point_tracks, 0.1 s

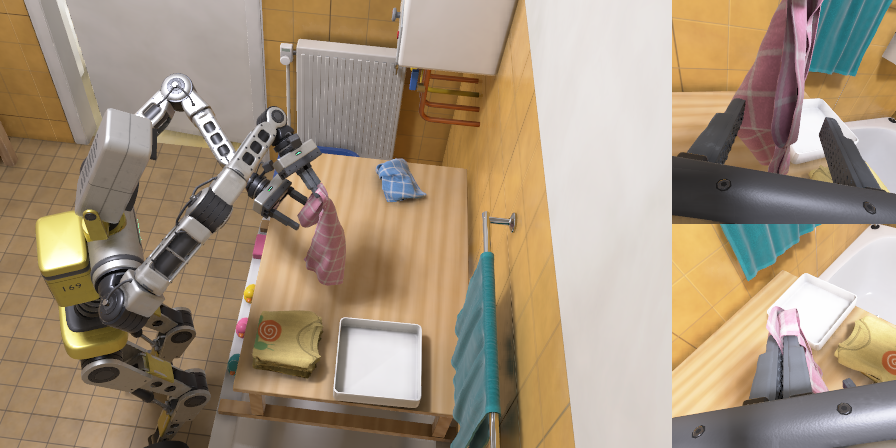R -42 -80 1685, 56 83 7, -72 52 -45, 2. L -86 -22 1769, 84 53 -14, -51 66 -55, 68. Base. Camera 2484, 4 -62 -78
0: (290.9, 150.4, 1.677)
1: (321.2, 188.6, 1.690)
2: (314.6, 193.1, 1.680)
10: (264.0, 190.4, 1.786)
11: (292.7, 225.6, 1.745)
12: (310.8, 203.5, 1.794)
base: (0.000, 0.000, 0.000)

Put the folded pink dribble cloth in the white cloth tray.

0: (290.9, 150.5, 1.676)
1: (320.9, 188.9, 1.689)
2: (315.0, 192.9, 1.680)
10: (263.9, 190.4, 1.786)
11: (292.6, 225.6, 1.745)
12: (310.6, 203.5, 1.794)
